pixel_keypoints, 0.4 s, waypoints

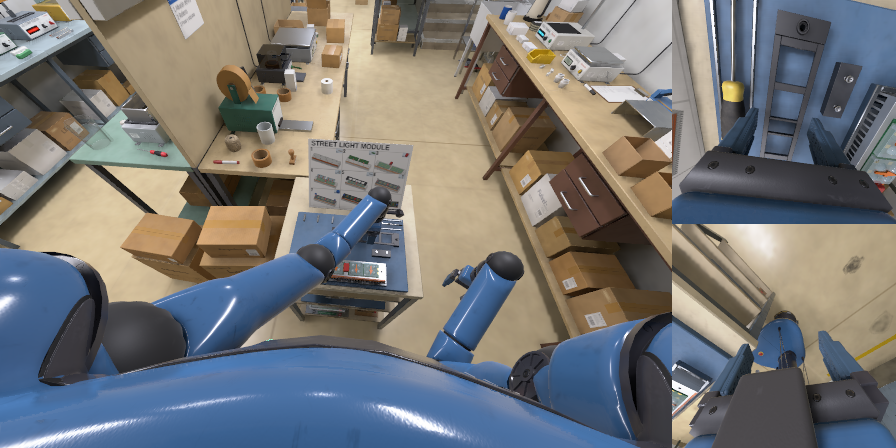R 414 224 741, 0 54 84, 79 52 -33, 94. L 141 37 907, 0 54 84, -12 84 -53, 70. Base. Camera 845, 0 -54 -84

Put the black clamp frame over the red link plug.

R643582500 L537492522532531521533502520
